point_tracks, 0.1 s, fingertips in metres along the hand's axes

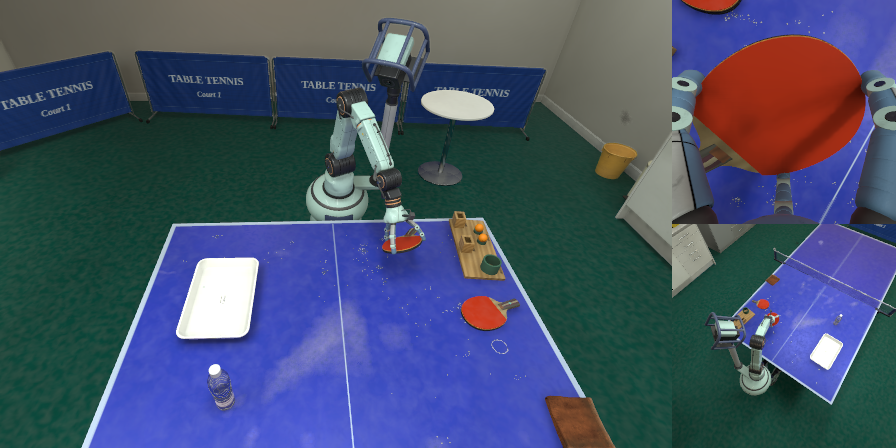R 250 75 1437, 22 95 21, -98 22 2, 142, tips 0 -87 143, 73 42 145, -73 41 145. Base. Camera 1178, 3 -76 -65
0: (394.3, 212.5, 1.412)
1: (420.7, 237.9, 1.436)
2: (379.4, 247.1, 1.438)
3 thumb: (0.000, -0.087, 0.143)
4 index: (0.073, 0.042, 0.145)
5 middle: (-0.073, 0.041, 0.145)
base: (0.000, 0.000, 0.000)

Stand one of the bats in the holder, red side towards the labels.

0: (394.2, 212.2, 1.410)
1: (420.4, 237.6, 1.433)
2: (379.9, 246.9, 1.435)
3 thumb: (0.000, -0.063, 0.150)
4 index: (0.046, 0.025, 0.152)
5 middle: (-0.043, 0.021, 0.152)
